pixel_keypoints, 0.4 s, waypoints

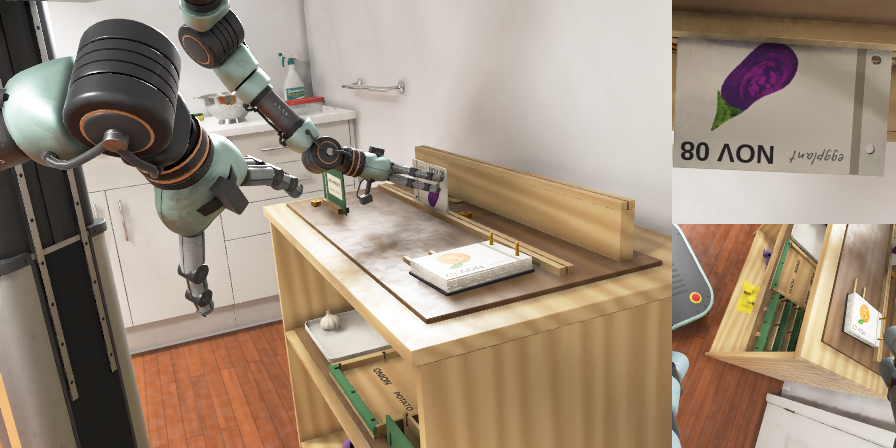R -91 17 618, 22 46 86, 51 -81 30, 126, tips 0 -75 146, 12 74 147, -12 74 147. L 185 -103 1356, 92 16 37, -33 -23 92, 126, tips 0 93 133, 12 -92 135, -12 -93 134. Base. Camera 390, -10 -96 -28

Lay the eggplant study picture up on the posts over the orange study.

R360431500367614500447438500 L543415504t500500500i500500500m500500499 B500500500
